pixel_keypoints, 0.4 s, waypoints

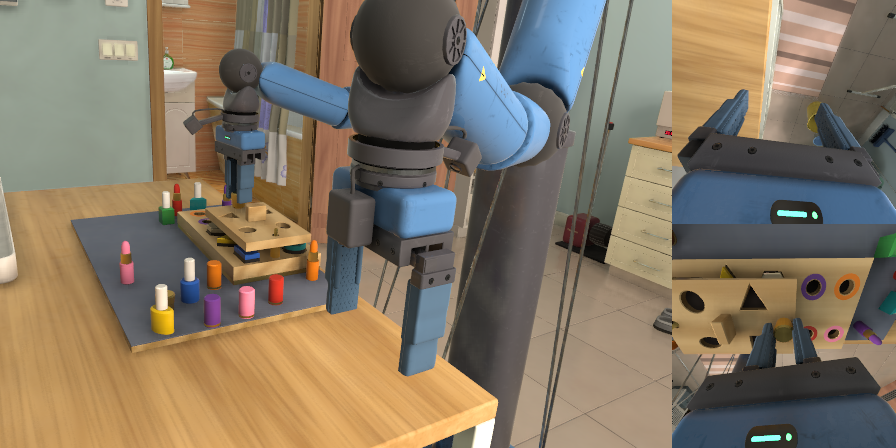R -182 -57 1054, -7 94 32, -66 -29 69, 27. L 33 82 459, -7 94 32, 53 31 -79, 94. Base. Camera 409, 7 -94 -32

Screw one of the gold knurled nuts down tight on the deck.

R404357499412459494393447504 L554437499 B500500500
